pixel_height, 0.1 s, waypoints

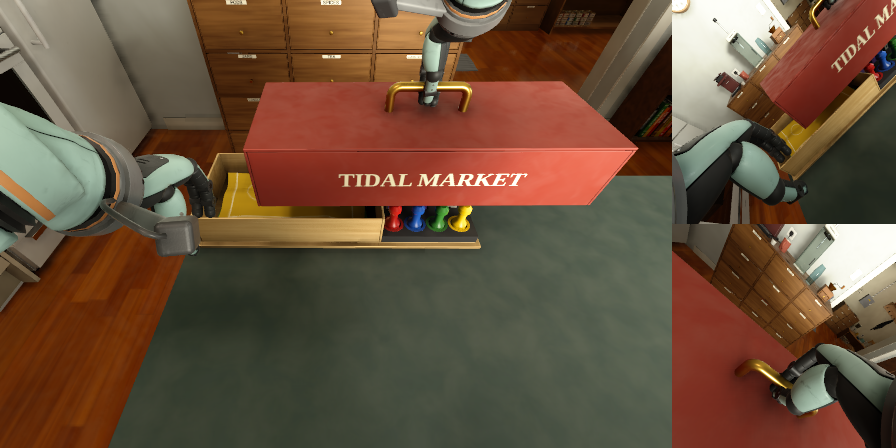R 120 190 391, 0 100 -1, 17 1 98, 0, tips 12 38 102, 18 42 105, 4 37 103. L -146 244 213, 1 100 8, -1 8 -100, 35, tips 13 -15 104, 18 -63 106, 4 -63 106. Base. Head 0 28. Camera 401, 0 75 66, 100 0 0

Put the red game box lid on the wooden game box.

R427096212500498500500t505531479i498480489m501487491 L197226157500500500501t500499500i500500500m500500500 B500523500 E501500
